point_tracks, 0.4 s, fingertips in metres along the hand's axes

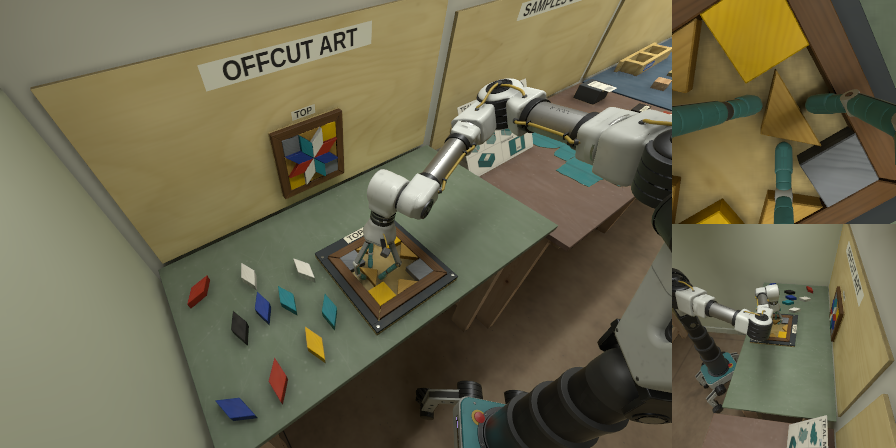R 103 139 903, -5 74 67, -89 -33 31, 41, tips 0 -27 199, 23 13 199, -23 13 200. Base. Camera 788, -5 -68 -73
0: (376.4, 242.1, 0.822)
1: (380.7, 275.5, 0.893)
2: (361.0, 267.4, 0.912)
3 thumb: (0.000, -0.027, 0.199)
4 index: (0.023, 0.013, 0.199)
5 middle: (-0.023, 0.013, 0.200)
base: (0.000, 0.000, 0.000)

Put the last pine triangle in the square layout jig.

0: (382.4, 241.1, 0.832)
1: (376.2, 278.8, 0.888)
2: (357.2, 268.4, 0.901)
4 index: (0.023, 0.014, 0.199)
5 middle: (-0.024, 0.013, 0.199)
